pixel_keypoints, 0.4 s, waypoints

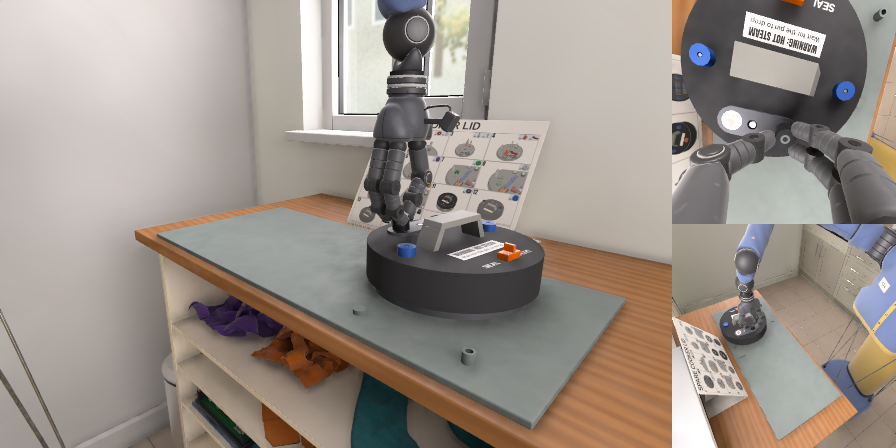R 105 -23 673, -1 97 25, -69 18 -71, 17, tips 0 -22 176, 15 18 177, -15 17 178. Base. Camera 278, -1 -96 -27

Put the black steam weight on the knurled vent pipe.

R566355495567467489559470504t500507498i500495499m500496498 B500501500
